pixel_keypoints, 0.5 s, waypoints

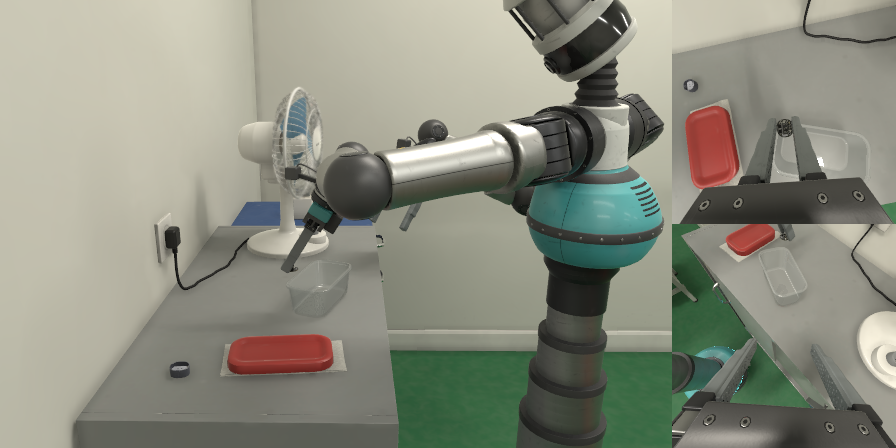R 119 -7 1285, -46 87 -18, -68 -21 70, 80. L -88 73 1088, -50 80 32, 14 -29 95, 22. Camera 498, -1 -95 -30

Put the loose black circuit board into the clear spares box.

R575425500 L499485513475552522467562530
